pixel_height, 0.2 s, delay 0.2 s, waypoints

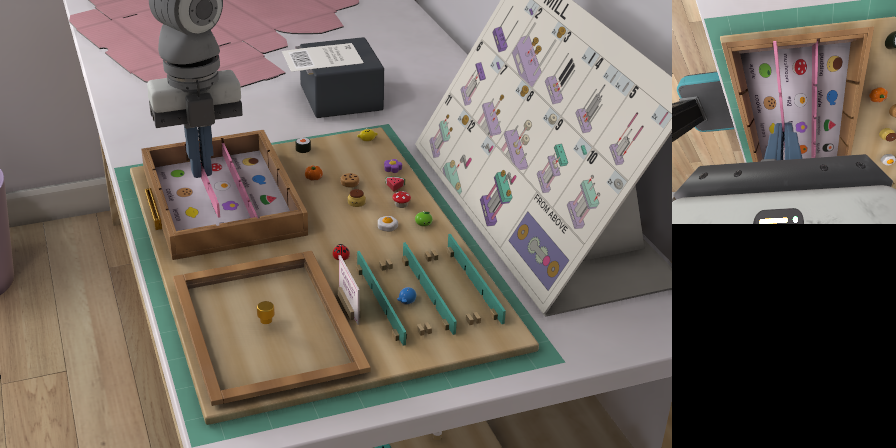R -183 722 1215, 1 100 -6, 96 1 30, 2. Base. Camera 795, -1 56 83, 100 1 0

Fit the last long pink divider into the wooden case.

R197166071500500500501 B500500500
